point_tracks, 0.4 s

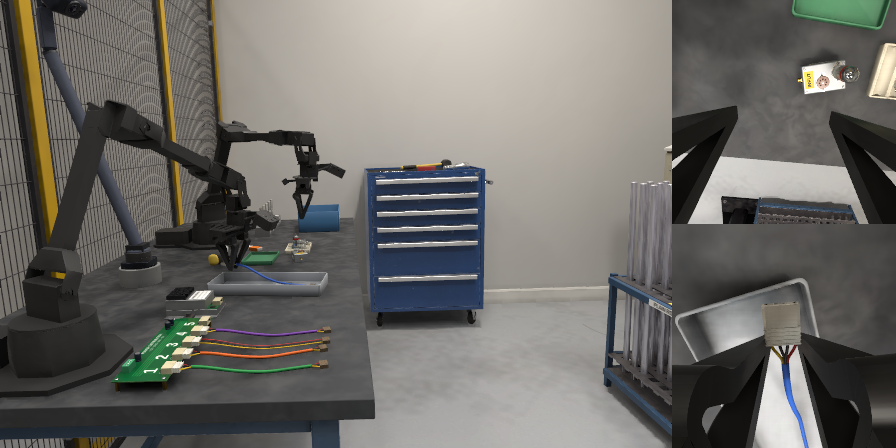R -247 99 1187, -3 98 22, 36 -19 91, 19. L -90 -29 1359, -2 99 15, -2 -15 99, 66. Camera 1161, -4 -99 -17
0: (232.3, 215.6, 1.160)
1: (228.7, 266.2, 1.169)
2: (237.4, 261.9, 1.204)
10: (303.1, 168.9, 1.341)
11: (303.2, 210.5, 1.401)
12: (301.8, 214.5, 1.316)

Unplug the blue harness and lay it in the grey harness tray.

0: (235.1, 223.4, 1.159)
1: (231.9, 273.8, 1.169)
2: (239.6, 269.8, 1.200)
10: (303.1, 169.0, 1.341)
11: (303.3, 210.5, 1.401)
12: (301.8, 214.5, 1.316)
